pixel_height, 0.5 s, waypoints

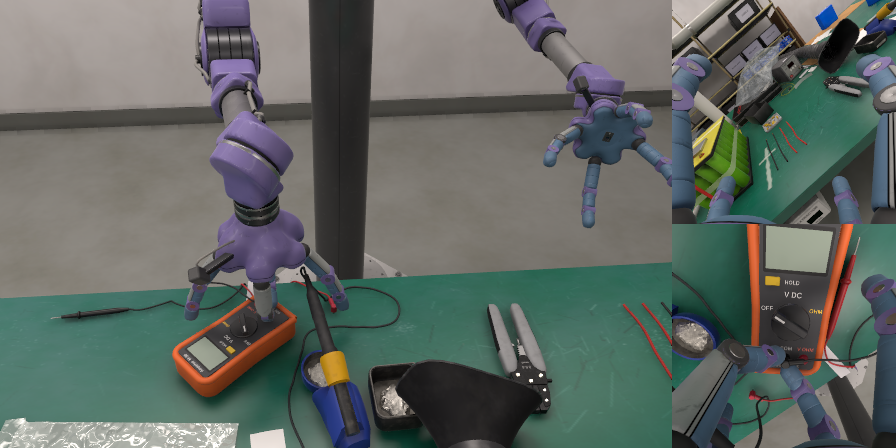R -105 667 636, 0 100 0, -9 0 100, 5, tips 0 -12 177, 115 0 177, -5 13 177, -115 0 177. L 477 567 853, -22 7 -97, -97 -13 21, 195, tips 0 110 179, 110 0 179, 0 -110 179, -110 0 179. Camera 723, 0 62 78, 100 0 0

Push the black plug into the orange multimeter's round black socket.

R265299069500508500526t500487501i523500488m505513502r477500488 L613172156
